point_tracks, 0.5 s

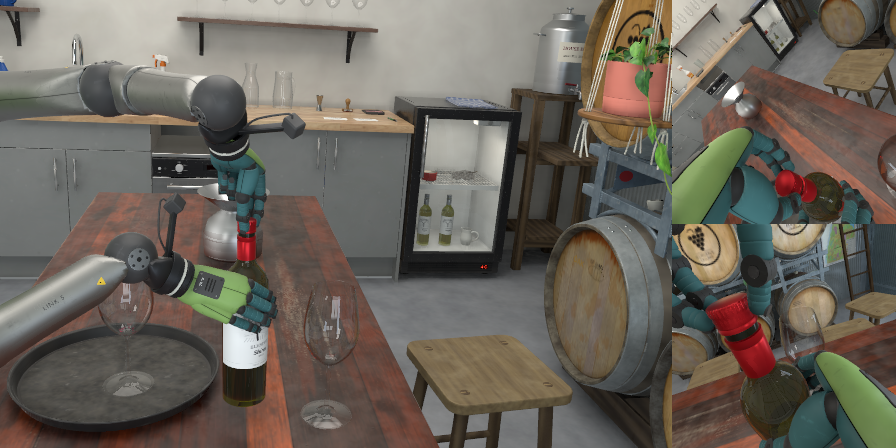R -145 127 1102, 22 39 89, 94 16 -30, 66, tips 15 4 124, 21 85 125, 4 86 125, -12 85 121, -27 82 109. L -139 -5 1062, -6 96 28, -15 27 -95, 24, tips 16 -26 124, 24 -64 125, 6 -65 124, -10 -43 56, -22 -42 51. Camera 1425, 6 -96 -29
0: (218.8, 277.2, 0.995)
1: (223.1, 295.8, 1.115)
2: (270.5, 305.8, 1.088)
3: (0.015, 0.004, 0.124)
4: (0.021, 0.085, 0.125)
5: (0.004, 0.086, 0.125)
6: (-0.012, 0.085, 0.121)
7: (-0.027, 0.082, 0.109)
10: (248.3, 144.7, 1.027)
11: (242.9, 223.8, 1.041)
12: (250.4, 216.3, 1.082)
13: (0.016, -0.026, 0.124)
14: (0.024, -0.064, 0.125)
15: (0.006, -0.065, 0.124)
16: (-0.010, -0.043, 0.056)
17: (-0.022, -0.042, 0.051)

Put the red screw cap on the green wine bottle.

0: (219.2, 277.3, 0.994)
1: (227.5, 296.7, 1.112)
2: (266.6, 305.1, 1.090)
3: (0.016, 0.037, 0.120)
4: (0.020, 0.068, 0.124)
5: (0.005, 0.076, 0.124)
6: (-0.012, 0.079, 0.121)
10: (252.1, 147.0, 1.033)
11: (247.6, 224.3, 1.053)
12: (252.4, 219.4, 1.081)
13: (0.017, -0.049, 0.117)
14: (0.022, -0.052, 0.122)
15: (0.006, -0.057, 0.122)
17: (-0.021, -0.041, 0.051)
